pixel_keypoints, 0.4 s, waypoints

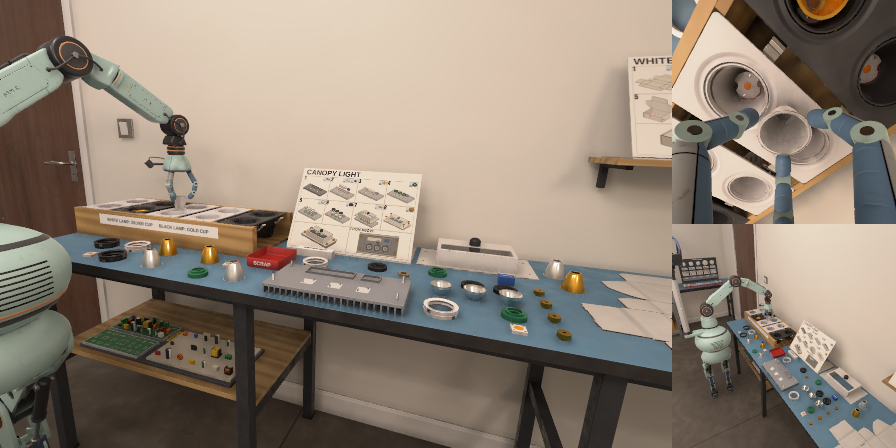R -582 -105 1295, -4 98 22, 11 -21 97, 57, tips 0 -37 146, 30 17 146, -33 18 146. Base. Camera 1150, 3 -97 -22

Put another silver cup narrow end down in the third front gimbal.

R341406499336458495350453503t500499500i502502500m500501500 B500500500
